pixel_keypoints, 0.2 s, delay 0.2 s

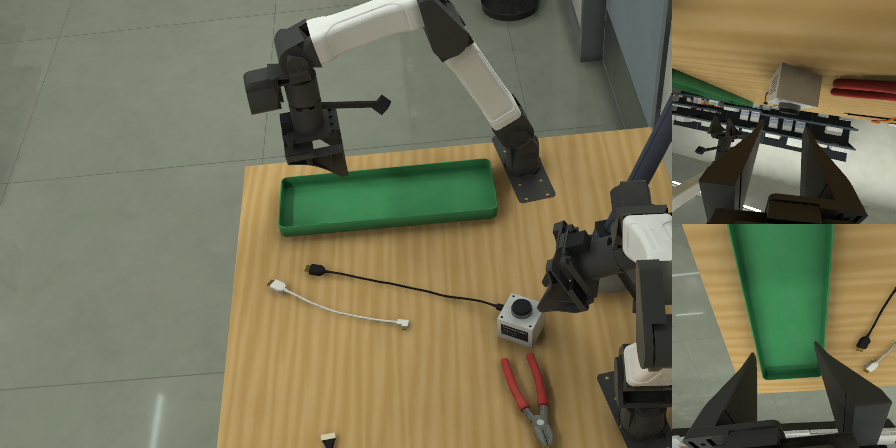R 10 -120 1827, 15 71 69, 11 68 -72, 75. L 330 111 1576, -76 27 59, -28 69 -67, 51. Camera 1293, -13 -71 -69

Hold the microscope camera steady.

L778579502706632502711583502
